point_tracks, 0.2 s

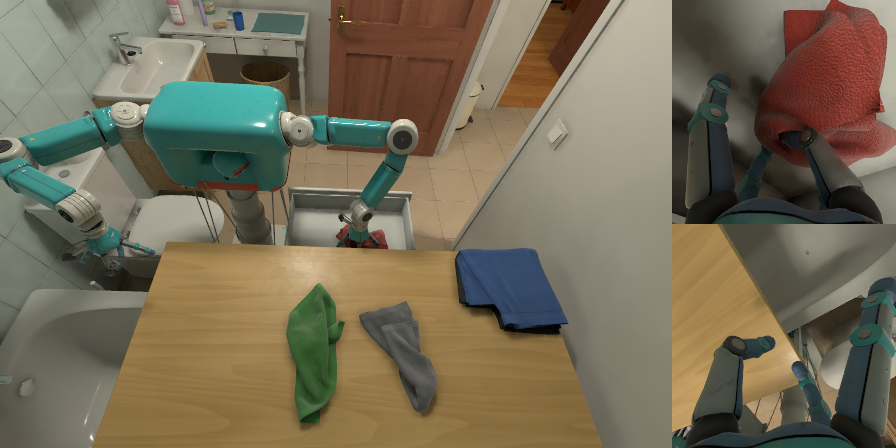R -642 108 962, -1 70 71, -23 -70 68, 31, tips 0 -22 123, 96 0 109, 0 22 123, -96 0 108. L 84 87 1316, -4 63 78, -10 -78 62, 3, tips 0 -2 121, 75 0 122, 0 -18 122, -85 0 118. Base. Camera 1881, 4 -57 -82
0: (97.4, 231.9, 0.876)
1: (116.1, 266.2, 0.945)
2: (120.0, 253.0, 0.979)
3: (0.000, -0.022, 0.123)
4: (0.096, 0.000, 0.109)
5: (0.000, 0.022, 0.123)
6: (-0.096, 0.000, 0.108)
10: (358.5, 226.1, 1.223)
11: (355.4, 242.2, 1.324)
12: (356.2, 246.8, 1.309)
13: (0.000, -0.002, 0.121)
14: (0.075, 0.000, 0.122)
15: (0.000, -0.018, 0.122)
16: (-0.085, 0.000, 0.118)
base: (0.000, 0.000, 0.000)

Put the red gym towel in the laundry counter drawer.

0: (97.4, 231.9, 0.876)
1: (116.1, 266.1, 0.945)
2: (120.0, 253.0, 0.979)
10: (357.3, 226.8, 1.225)
11: (354.3, 243.2, 1.324)
12: (355.1, 247.2, 1.312)
13: (0.000, -0.023, 0.102)
14: (0.076, 0.000, 0.122)
15: (0.000, 0.018, 0.095)
